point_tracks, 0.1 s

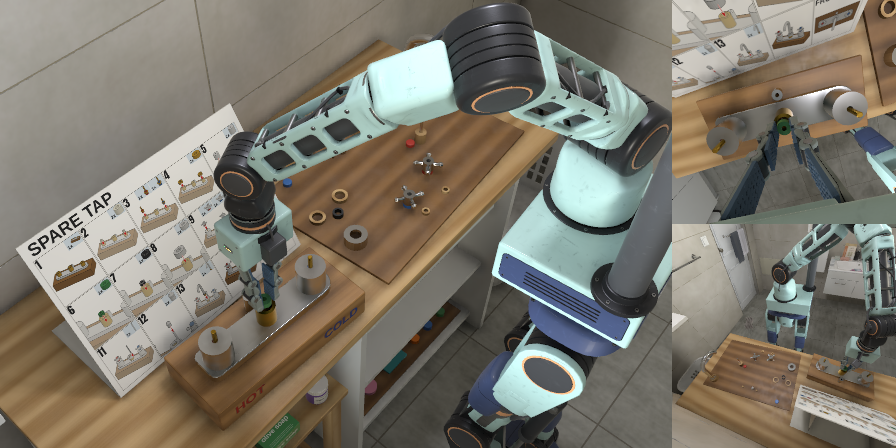R -113 107 1194, 1 65 76, 71 -54 45, 19. Base. Camera 1126, -1 -65 -76
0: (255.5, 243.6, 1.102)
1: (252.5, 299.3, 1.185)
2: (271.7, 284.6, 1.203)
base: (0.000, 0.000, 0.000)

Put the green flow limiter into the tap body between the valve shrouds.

0: (255.8, 243.9, 1.105)
1: (255.0, 297.7, 1.189)
2: (269.6, 286.5, 1.203)
